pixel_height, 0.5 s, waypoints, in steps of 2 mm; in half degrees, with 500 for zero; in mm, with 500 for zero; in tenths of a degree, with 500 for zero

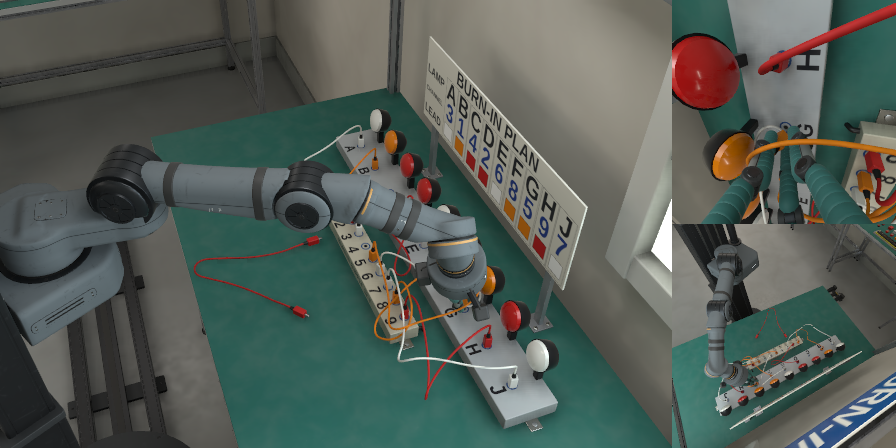R 227 1073 936, 20 91 36, -42 41 -81, 17. Base. Camera 1945, -1 68 73, 100 2 0

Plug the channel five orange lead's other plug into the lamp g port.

R461302431500500500491 B500500500
